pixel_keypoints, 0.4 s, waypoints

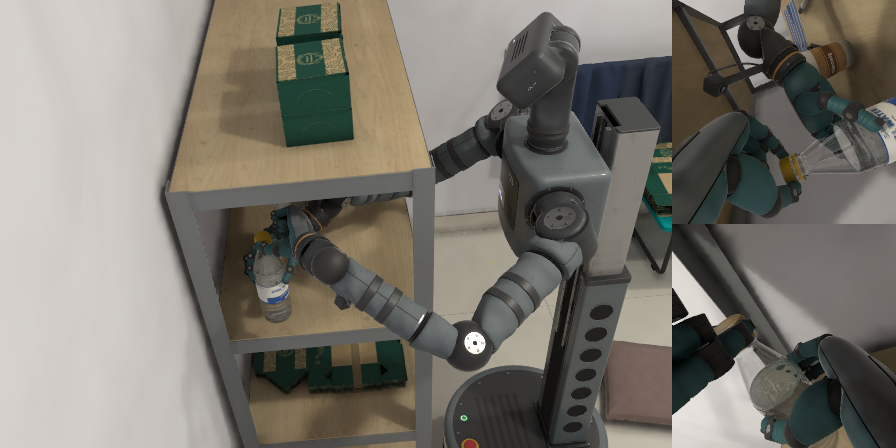R -132 103 1323, -15 91 -38, -97 -8 21, 53, tips 16 13 124, 21 79 125, 4 82 125, -13 82 123, -28 78 109. L -134 27 1259, -86 8 51, -34 65 -68, 13, tips 15 -27 124, 15 -67 125, 7 -44 64, -10 -42 57, -22 -41 52. Camera 1030, -8 -76 -64

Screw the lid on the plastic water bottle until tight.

R444494501446577502419574499t501525495i500487499m500491498r500497500l500500500 L469535478424525504431516494t502478493i504521493m500499499r500500500l500500500
